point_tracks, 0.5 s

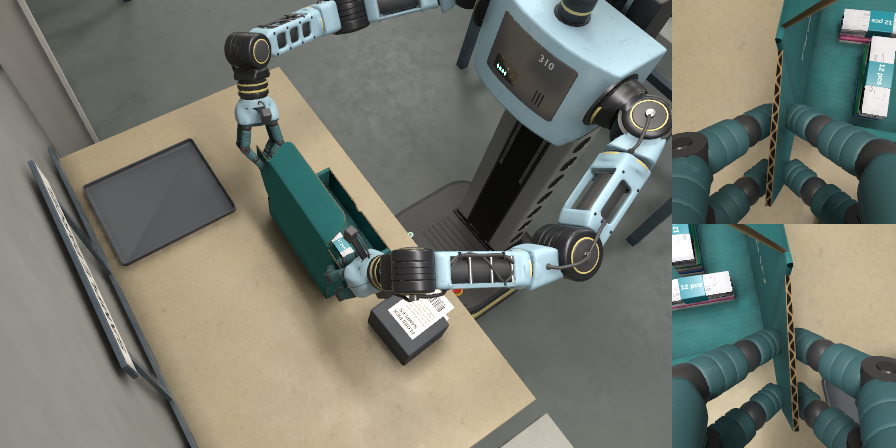R -154 -134 1158, 6 89 46, -92 23 -32, 0, tips 19 -7 130, 19 7 131, -19 8 132, -19 -6 131. L 9 95 1039, -49 10 87, 71 -52 47, 0, tips 19 7 131, 19 -8 131, -19 -10 131, -19 6 131. Base. Camera 1133, 5 -48 -87
0: (253.8, 101.6, 1.103)
1: (265.8, 157.6, 1.161)
2: (256.6, 159.5, 1.154)
3: (0.019, -0.007, 0.130)
4: (0.019, 0.007, 0.131)
5: (-0.019, 0.008, 0.132)
6: (-0.019, -0.006, 0.131)
10: (375.3, 271.9, 0.936)
11: (343.6, 270.6, 1.044)
12: (336.0, 276.7, 1.035)
13: (0.019, 0.007, 0.131)
14: (0.019, -0.008, 0.131)
15: (-0.019, -0.010, 0.131)
16: (-0.019, 0.006, 0.131)
base: (0.000, 0.000, 0.000)

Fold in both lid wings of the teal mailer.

0: (268.8, 101.7, 1.102)
1: (275.5, 158.7, 1.158)
2: (266.0, 158.2, 1.159)
3: (0.019, -0.001, 0.127)
4: (0.019, -0.004, 0.126)
5: (-0.019, -0.009, 0.124)
6: (-0.019, 0.006, 0.124)
10: (382.2, 257.2, 0.948)
11: (346.3, 260.6, 1.052)
12: (342.6, 269.9, 1.044)
13: (0.019, -0.003, 0.127)
14: (0.019, 0.007, 0.125)
15: (-0.019, 0.004, 0.125)
16: (-0.019, -0.005, 0.126)
